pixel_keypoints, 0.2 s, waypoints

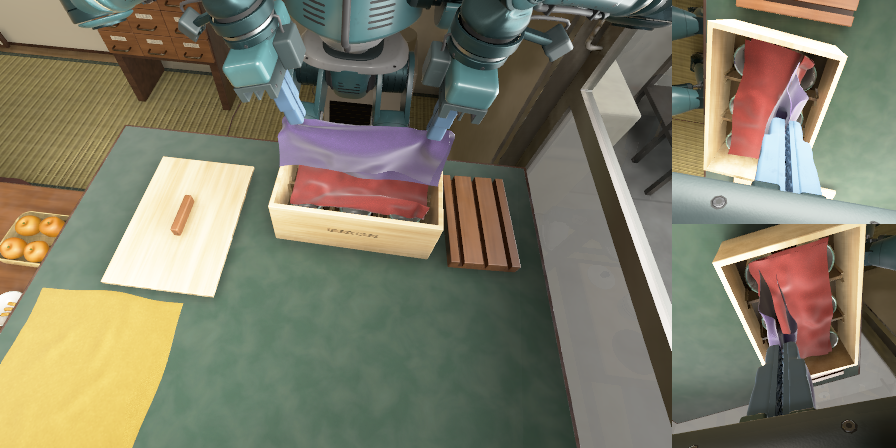R -56 -153 494, 29 48 83, 16 -88 45, 2. L 135 -129 485, -10 44 89, -15 88 -45, 2. Base. Camera 1342, 2 -52 -85

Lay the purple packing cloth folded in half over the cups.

R425189541463316535466303531 L639214545600339536600325532 B500499500
